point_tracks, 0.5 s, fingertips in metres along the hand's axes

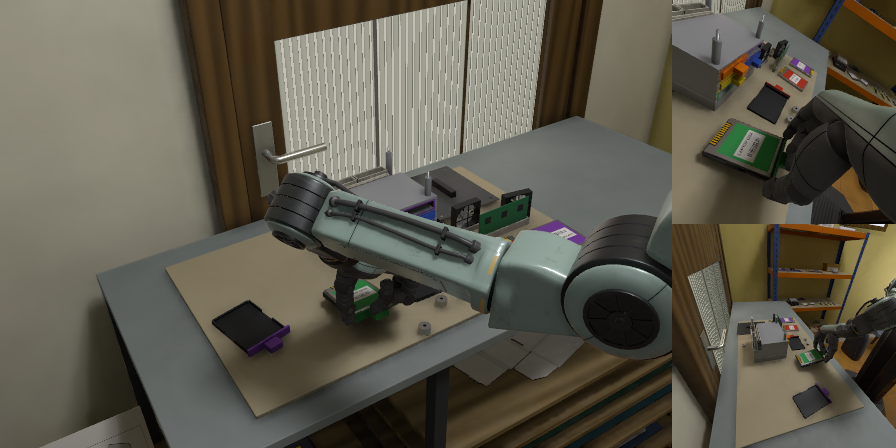R 57 114 926, -2 77 64, 88 -29 38, 43, tips 19 12 149, 20 101 150, 6 47 134, -13 49 72. Base. Camera 654, -6 -85 -53
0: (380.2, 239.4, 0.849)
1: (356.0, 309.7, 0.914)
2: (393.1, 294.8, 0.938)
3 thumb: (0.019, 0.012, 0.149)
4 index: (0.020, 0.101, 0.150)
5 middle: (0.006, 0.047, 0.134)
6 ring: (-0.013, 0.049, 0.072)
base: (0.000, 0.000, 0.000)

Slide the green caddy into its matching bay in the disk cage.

0: (424.2, 214.9, 0.897)
1: (403.6, 283.8, 0.961)
2: (429.9, 272.7, 0.980)
3 thumb: (0.022, 0.049, 0.142)
4 index: (0.023, 0.065, 0.143)
5 middle: (0.007, 0.055, 0.139)
